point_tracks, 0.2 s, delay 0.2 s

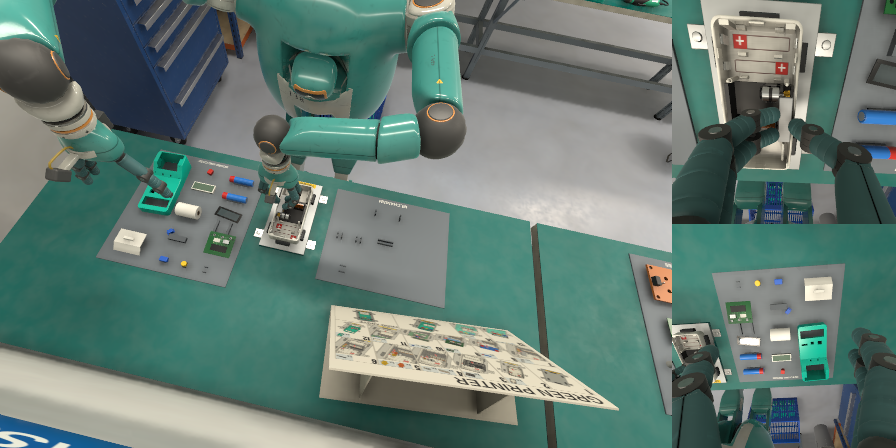R -388 -77 599, -8 46 89, -97 -23 4, 126, tips 0 -75 146, 12 74 147, -12 74 147. L -138 -60 818, -8 46 88, -98 -22 3, 8, tips 0 13 145, 12 -12 146, -12 -12 146. Base. Camera 761, 8 -46 -89
0: (86.4, 136.5, 0.493)
1: (163.2, 190.4, 0.596)
2: (88.4, 172.7, 0.602)
3: (0.000, -0.075, 0.146)
4: (0.012, 0.074, 0.147)
5: (-0.012, 0.074, 0.147)
10: (276.8, 170.4, 0.712)
11: (275.3, 198.0, 0.818)
12: (285.9, 200.4, 0.817)
13: (0.000, 0.013, 0.145)
14: (0.012, -0.012, 0.146)
15: (-0.012, -0.012, 0.146)
base: (0.000, 0.000, 0.000)

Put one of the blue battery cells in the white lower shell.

0: (86.8, 137.2, 0.494)
1: (163.5, 190.8, 0.598)
2: (88.8, 173.1, 0.603)
10: (276.6, 169.1, 0.707)
11: (274.3, 196.9, 0.814)
12: (286.7, 199.6, 0.813)
13: (0.000, 0.015, 0.145)
14: (0.012, -0.014, 0.147)
15: (-0.012, -0.014, 0.147)
